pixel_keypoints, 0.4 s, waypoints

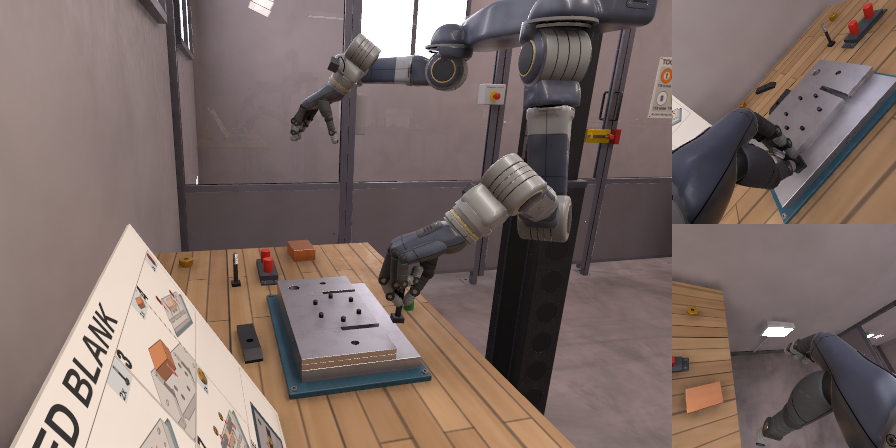R -57 -222 1138, -5 97 24, -91 -14 39, 96, tips 15 -12 123, 21 106 124, 4 106 125, -13 107 122, -28 104 102. L 107 116 702, -17 95 28, 98 18 -3, 0, tips 15 -40 124, 24 -55 125, 6 -54 125, -10 -41 62, -21 -40 56. Base. Camera 1212, 3 -96 -27

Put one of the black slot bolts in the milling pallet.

R479298500 L573525511564632509551629508t500495499i499503499m500502500r500500500l500500500 B500500500
